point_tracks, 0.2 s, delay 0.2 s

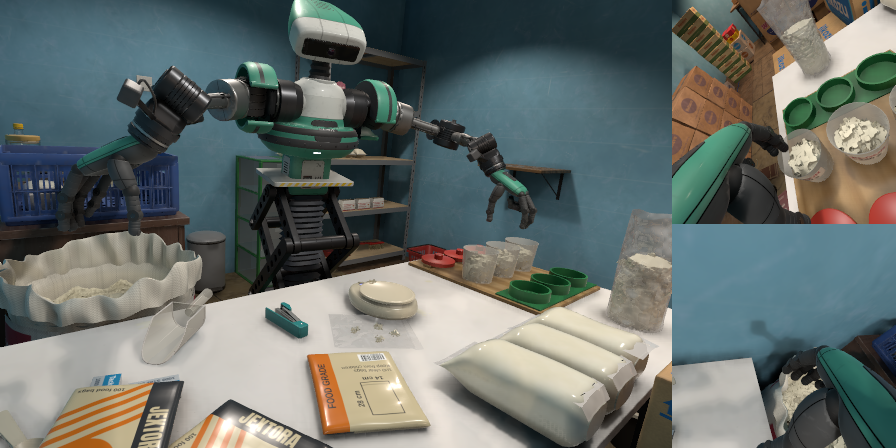R -340 1 577, -7 100 5, -100 -7 4, 85, tips 15 -3 124, 21 97 126, 4 97 126, -13 98 122, -27 94 107. L 469 -10 1098, -7 97 23, -76 -20 61, 77, tips 15 -2 125, 24 -91 126, 6 -95 125, -10 -41 66, -22 -39 59. Base. Camera 1083, 7 -97 -22
0: (102.9, 139.8, 0.571)
1: (134.9, 226.0, 0.575)
2: (64.4, 220.8, 0.579)
3: (0.015, -0.003, 0.124)
4: (0.021, 0.097, 0.126)
5: (0.004, 0.097, 0.126)
6: (-0.013, 0.098, 0.122)
7: (-0.027, 0.094, 0.107)
10: (513.1, 175.9, 1.071)
11: (488.0, 216.1, 1.128)
12: (524.1, 222.9, 1.069)
13: (0.015, -0.002, 0.125)
14: (0.024, -0.091, 0.126)
15: (0.006, -0.095, 0.125)
16: (-0.010, -0.041, 0.066)
17: (-0.022, -0.039, 0.059)
base: (0.000, 0.000, 0.000)

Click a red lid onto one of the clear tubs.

0: (103.0, 139.6, 0.571)
1: (135.1, 225.8, 0.575)
2: (64.4, 220.6, 0.579)
3: (0.015, -0.003, 0.125)
4: (0.021, 0.097, 0.125)
7: (-0.027, 0.097, 0.106)
10: (489.8, 184.0, 1.127)
11: (470.5, 222.6, 1.177)
12: (496.0, 227.9, 1.132)
13: (0.015, -0.012, 0.125)
14: (0.023, -0.080, 0.126)
15: (0.006, -0.082, 0.126)
16: (-0.010, -0.041, 0.065)
17: (-0.021, -0.038, 0.059)
